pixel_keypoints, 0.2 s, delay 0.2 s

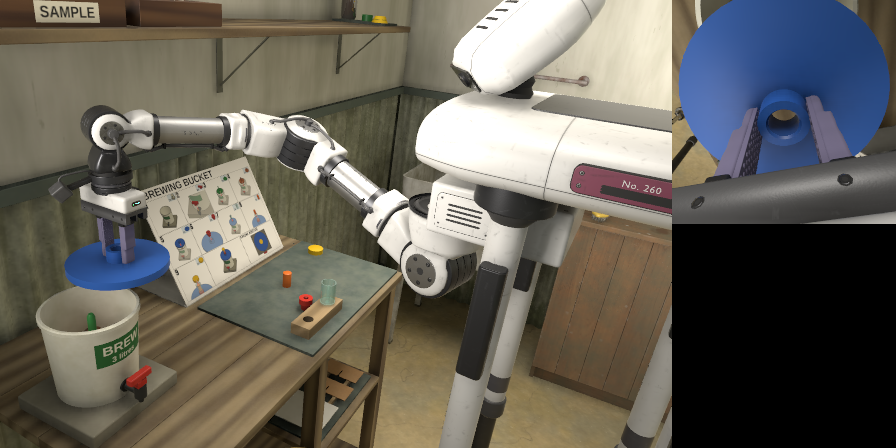R -389 50 938, -7 92 39, -87 -25 42, 39. Base. Camera 722, 8 -92 -39

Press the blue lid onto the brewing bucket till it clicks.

R244484456261587460242574456 B500500500
